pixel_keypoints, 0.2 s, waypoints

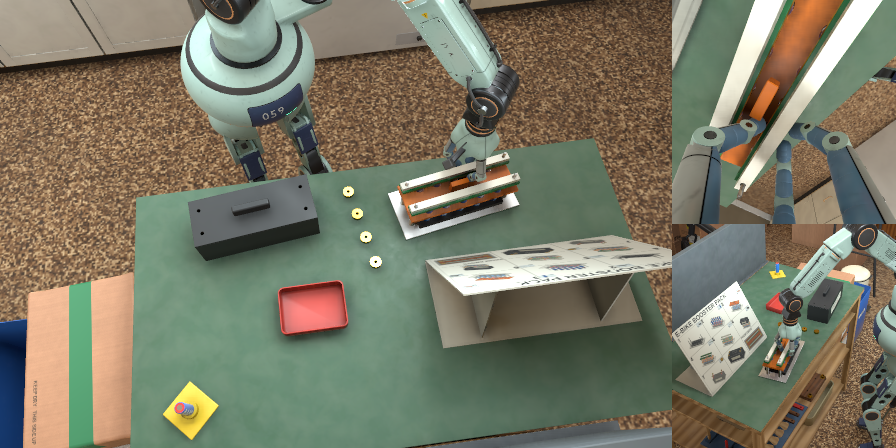R 284 -132 1142, 4 40 92, -30 -87 39, 25, tips 0 -32 147, 13 7 147, -12 7 147. Base. Camera 1097, -3 -39 -92

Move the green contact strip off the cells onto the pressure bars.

R639364500631420501624399499t500499500i494497499m506497499 B500500500
